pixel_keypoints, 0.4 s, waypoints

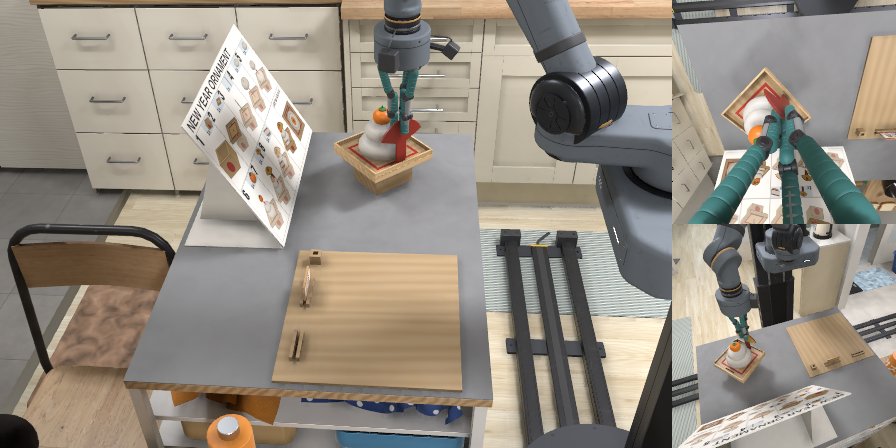R 124 -190 1424, 4 78 62, 55 50 -66, 8. Camera 892, -5 -79 -62

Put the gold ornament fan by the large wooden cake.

R564272503560353501567359505
